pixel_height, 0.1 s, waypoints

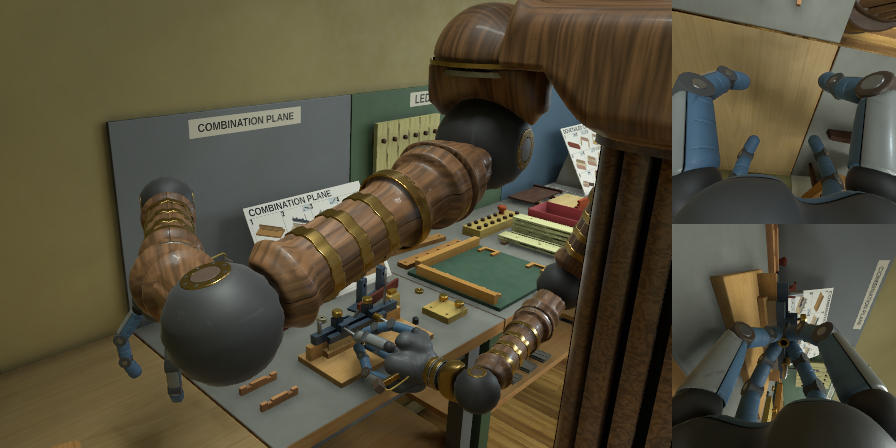R 67 660 1120, -68 8 73, 48 -70 52, 12, tips 0 -16 178, 16 0 178, 0 16 179, -16 0 178. L -251 558 865, 0 100 0, 99 0 13, 129, tips 0 74 179, 74 0 178, 0 -74 179, -74 0 179. Base. Camera 728, 0 33 94, 100 -1 0

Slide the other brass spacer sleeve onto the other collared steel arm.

R353334068499499499488t500507496i489499494m500488493r510500495 L181364170500499500501t500500500i500500500m500500500r499500500 B499500500
